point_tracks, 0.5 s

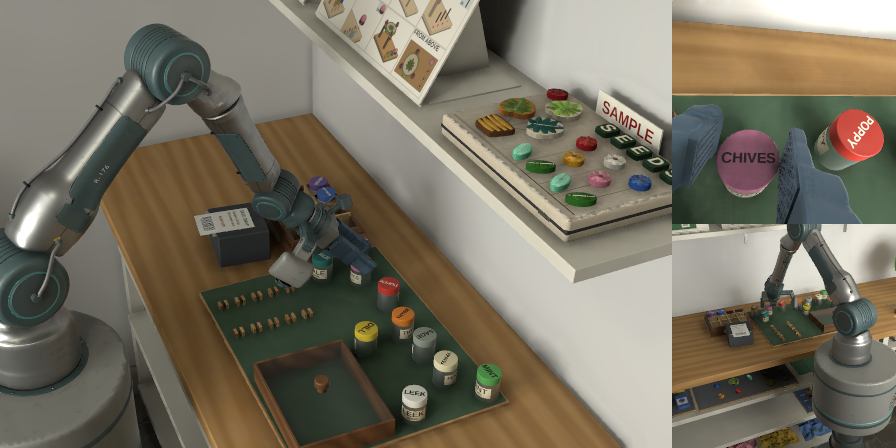R 61 81 1919, 70 55 46, 10 56 -82, 45. Base. Camera 1201, 1 -83 -56
0: (323.1, 230.8, 1.864)
1: (363.7, 254.3, 1.946)
2: (367.8, 273.8, 1.892)
base: (0.000, 0.000, 0.000)

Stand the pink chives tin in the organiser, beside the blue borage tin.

0: (323.3, 231.9, 1.866)
1: (364.0, 256.5, 1.944)
2: (367.6, 273.6, 1.898)
